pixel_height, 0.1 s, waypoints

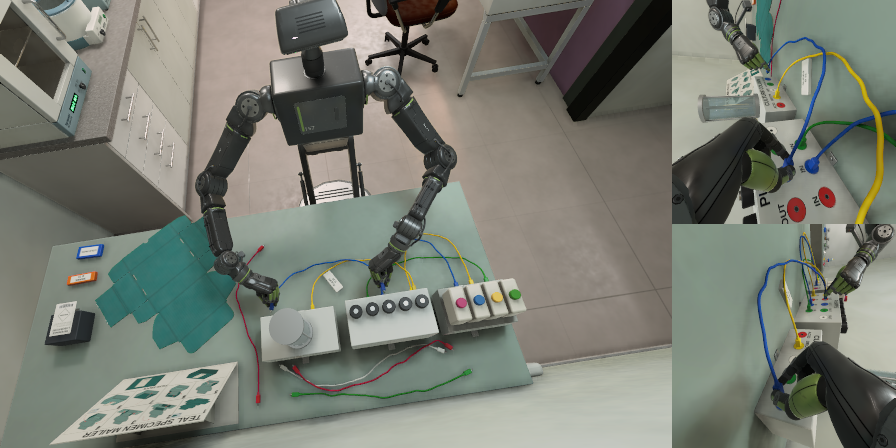R -312 1120 212, 10 73 -68, 99 0 14, 2, tips 18 35 124, 16 58 125, 7 45 63, -10 43 56, -22 42 51. L 82 1065 263, 12 71 -69, 99 -2 15, 0, tips 15 -37 124, 15 -60 126, 7 -45 63, -10 -43 56, -22 -42 50. Base. Camera 1175, -7 91 42, 100 7 0

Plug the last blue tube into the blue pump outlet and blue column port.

R271303055500502500498t501511497i502489496m500500500r500500500l500500500 L381283108500499500501t501487495i503514495m500500500r500500500l501500500 B500500500
